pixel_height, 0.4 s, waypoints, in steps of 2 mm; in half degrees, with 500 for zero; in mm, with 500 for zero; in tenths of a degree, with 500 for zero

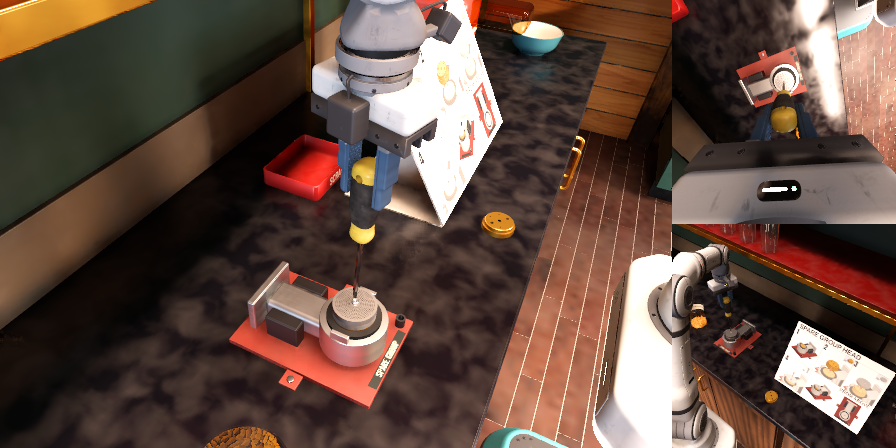R 38 312 424, 0 100 3, 74 3 -67, 31. Base. Camera 1506, 2 65 76, 100 -2 0

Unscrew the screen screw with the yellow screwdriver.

R364186597497608502469 B500500500
